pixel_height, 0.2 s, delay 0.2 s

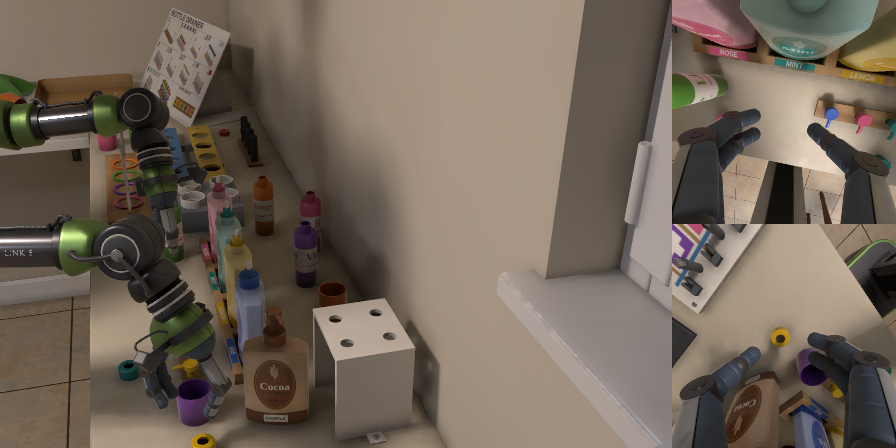R -200 710 863, -2 100 1, -91 -2 41, 52, tips 0 -35 146, 12 34 146, -12 34 147. L -303 686 1293, 4 99 11, 34 9 -94, 51, tips 0 35 145, 12 -34 146, -12 -33 146. Base. Camera 812, 0 45 89, 100 0 0

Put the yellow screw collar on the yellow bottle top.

R198416063500490499500t500500500i500500500m500500500 L146232093494431501501t500500500i500500500m500500500 B500500500
